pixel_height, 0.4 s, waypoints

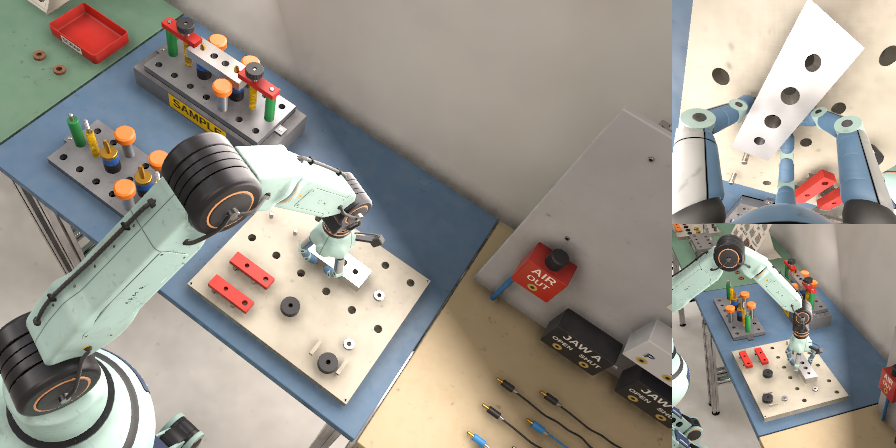R 159 1131 563, 0 100 0, -57 0 -82, 47, tips 0 -45 147, 15 17 144, -20 17 144. Base. Camera 1149, 14 86 50, 99 -16 0

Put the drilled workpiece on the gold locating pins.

R327254039500500500485t500528493i495477493m502484497 B500500500
